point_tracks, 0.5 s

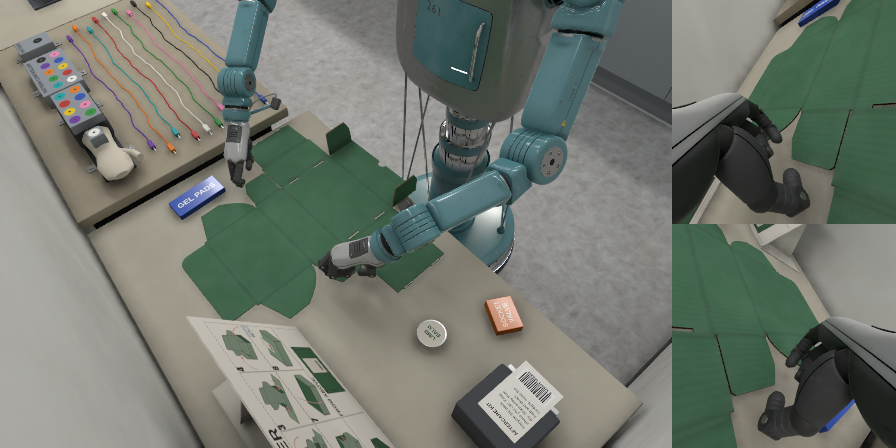R -217 -111 1188, 5 68 73, -17 73 -66, 22, tips 17 21 106, 17 73 108, 6 44 74. L 24 106 1010, -4 58 81, 100 2 4, 22, tips 16 -21 106, 17 -73 107, 6 -43 75. Base. Camera 1700, -8 -58 -81
0: (235.0, 136.9, 1.100)
1: (247.4, 171.2, 1.202)
2: (242.4, 182.8, 1.175)
3: (0.017, 0.021, 0.106)
4: (0.017, 0.073, 0.108)
5: (0.006, 0.044, 0.074)
10: (350.8, 242.5, 0.913)
11: (357.1, 274.8, 1.011)
12: (336.6, 274.6, 1.009)
13: (0.016, -0.021, 0.106)
14: (0.017, -0.073, 0.107)
15: (0.006, -0.043, 0.075)
base: (0.000, 0.000, 0.000)

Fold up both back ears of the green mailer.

0: (243.5, 149.3, 1.103)
1: (254.2, 181.8, 1.207)
2: (249.5, 193.8, 1.179)
4: (0.017, 0.073, 0.107)
10: (343.0, 241.5, 0.939)
11: (350.6, 274.0, 1.035)
12: (330.5, 273.9, 1.034)
14: (0.016, -0.073, 0.107)
15: (0.006, -0.044, 0.075)
